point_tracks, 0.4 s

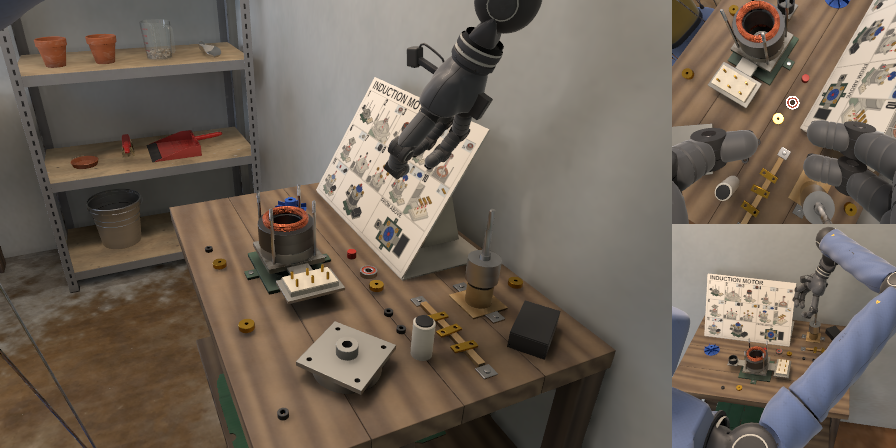R 115 -89 801, -34 67 66, 63 -36 69, 38, tips 0 -33 163, 15 27 159, -15 27 159. Base. Camera 542, 0 -88 -47
0: (449.0, 98.1, 0.721)
1: (400.5, 169.4, 0.781)
2: (421.0, 158.6, 0.820)
3: (0.000, -0.033, 0.163)
4: (0.015, 0.027, 0.159)
5: (-0.015, 0.027, 0.159)
base: (0.000, 0.000, 0.000)

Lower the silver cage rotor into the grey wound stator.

0: (531.5, 159.4, 0.681)
1: (455.5, 194.4, 0.768)
2: (481.0, 185.1, 0.797)
3: (0.000, -0.029, 0.159)
4: (0.015, 0.028, 0.160)
5: (-0.015, 0.028, 0.160)
